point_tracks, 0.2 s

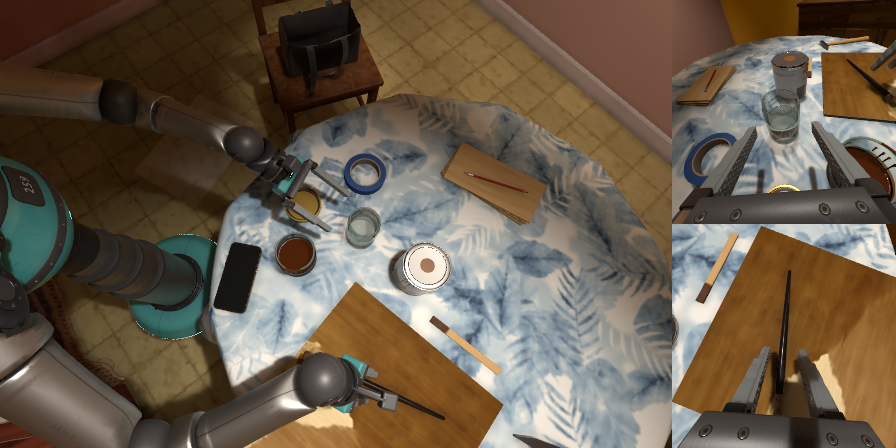R 62 319 668, 36 44 82, -39 87 -29, 40. L -2 -32 740, 75 52 41, -44 85 -29, 80. Camera 1563, 3 -30 -95
0: (346.2, 382.0, 0.569)
1: (372.1, 370.1, 0.676)
2: (360.9, 401.0, 0.659)
10: (289.9, 176.6, 0.691)
11: (323.9, 228.0, 0.726)
12: (343.9, 189.4, 0.755)

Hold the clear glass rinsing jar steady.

0: (346.0, 381.8, 0.568)
1: (372.0, 369.8, 0.676)
2: (360.9, 400.7, 0.658)
10: (289.7, 176.3, 0.690)
11: (323.6, 227.8, 0.725)
12: (343.8, 189.3, 0.754)
